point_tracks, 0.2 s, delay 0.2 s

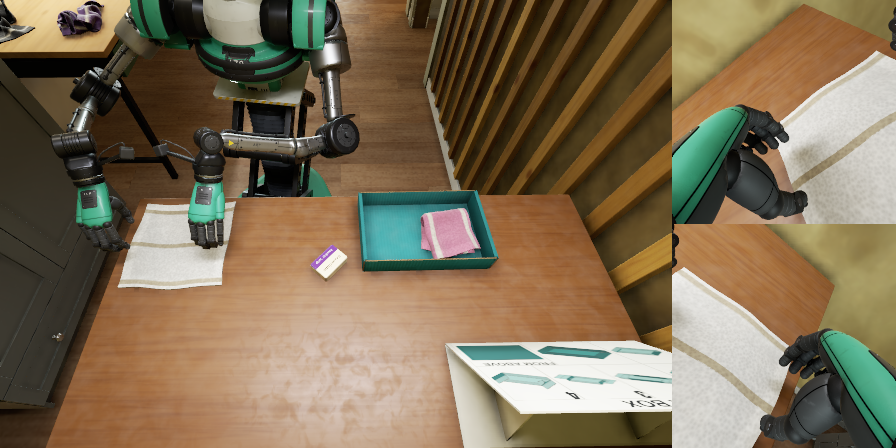R -512 20 826, 8 54 84, 12 83 -54, 59, tips 15 10 124, 21 84 125, 4 84 125, -13 84 122, -27 87 109. L -313 13 826, -10 54 84, 6 -83 55, 59, tips 15 -10 125, 21 -84 125, 4 -84 125, -13 -85 121, -28 -87 109. Base. Camera 774, 0 -55 -84
0: (91.7, 202.2, 0.725)
1: (128.9, 217.8, 0.848)
2: (121.8, 245.2, 0.804)
3: (0.015, 0.010, 0.124)
4: (0.021, 0.084, 0.125)
5: (0.004, 0.084, 0.125)
6: (-0.013, 0.084, 0.122)
7: (-0.027, 0.087, 0.109)
10: (194.7, 198.7, 0.726)
11: (211.2, 214.8, 0.848)
12: (202.4, 242.2, 0.804)
13: (0.015, -0.010, 0.125)
14: (0.021, -0.084, 0.125)
15: (0.004, -0.084, 0.125)
16: (-0.013, -0.085, 0.121)
17: (-0.028, -0.087, 0.109)
base: (0.000, 0.000, 0.000)

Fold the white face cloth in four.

0: (98.5, 209.1, 0.745)
1: (134.0, 223.3, 0.868)
2: (127.2, 250.5, 0.824)
3: (0.015, 0.009, 0.124)
10: (198.9, 205.5, 0.746)
11: (214.4, 220.3, 0.868)
12: (206.0, 247.4, 0.824)
15: (0.004, -0.085, 0.125)
